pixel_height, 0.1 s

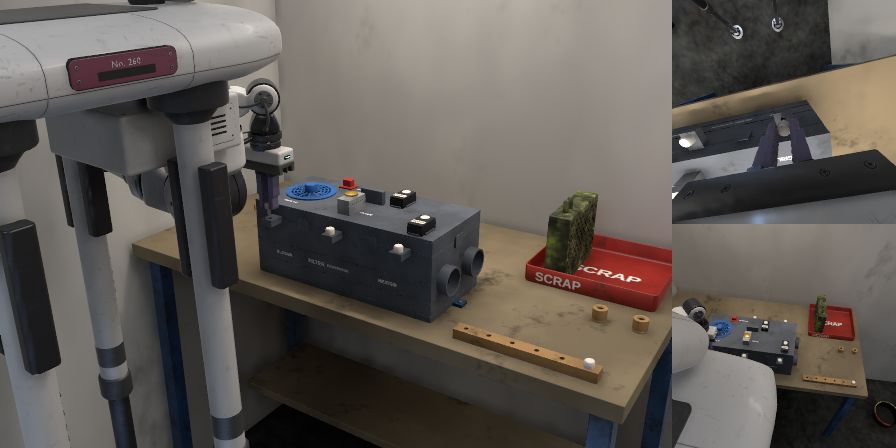R -154 501 1412, 0 100 0, -81 0 59, 16. Base. Camera 670, -1 37 93, 100 2 0

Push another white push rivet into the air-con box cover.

R269206157500500500484 B500500500
